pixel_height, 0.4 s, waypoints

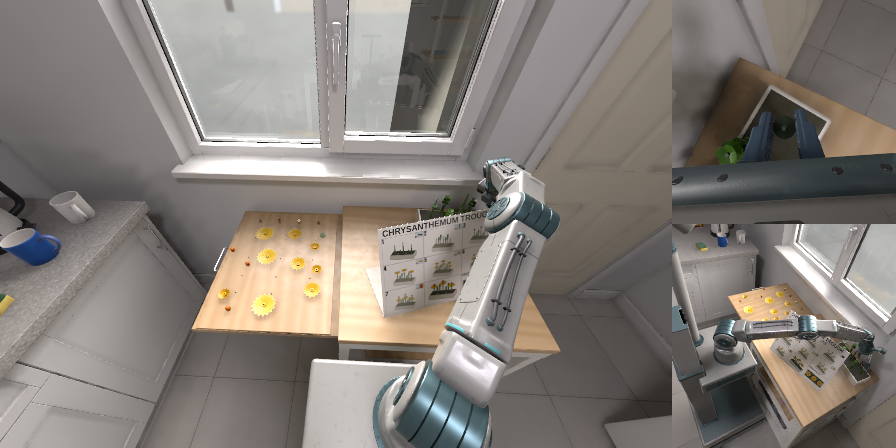R 610 618 702, 43 88 22, 46 0 -89, 22. Base. Head 3 46. Camera 767, 0 72 70, 100 0 0

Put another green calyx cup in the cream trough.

R490207138500500500478 B500500500 E501500
